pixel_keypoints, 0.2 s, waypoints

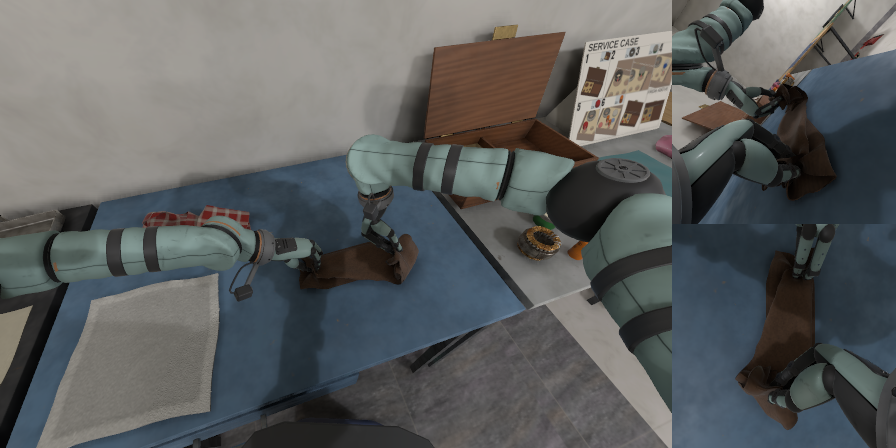R 121 51 532, 69 69 21, -52 28 81, 0, tips 12 29 105, 18 40 105, 3 40 105. L -51 90 552, 30 52 80, -89 45 4, 1, tips 13 -31 105, 18 -45 105, 3 -44 106. Base. Head 2 38. Camera 1284, -1 -64 -77

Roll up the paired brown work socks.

R507481544552533526546537525t503522491i497488494m501493496 L451521500472563500479558500t501478491i498513494m500508496 B500500500 E500500
